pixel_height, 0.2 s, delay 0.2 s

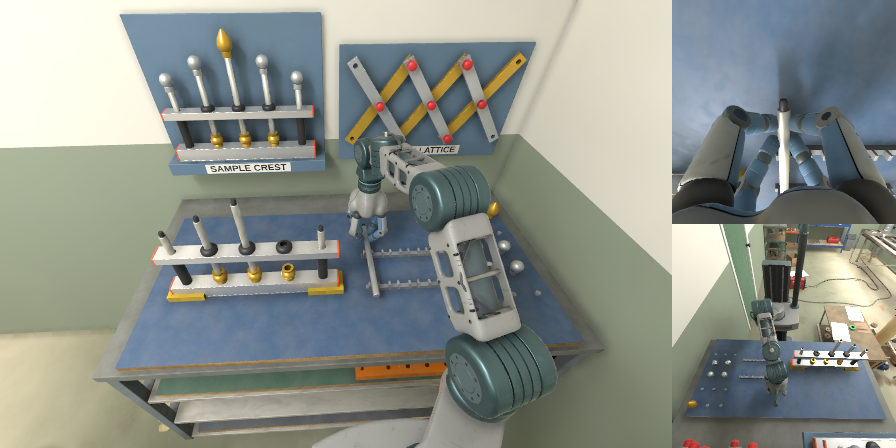R 87 626 631, 0 100 -7, 75 -5 -66, 21, tips 0 -20 155, 19 0 156, 0 20 157, -20 0 156. Base. Head -4 43. Camera 684, 0 68 73, 100 0 0

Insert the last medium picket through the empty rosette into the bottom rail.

R366223099500500500485t500523487i464500475m500463474r535500476 B500500500
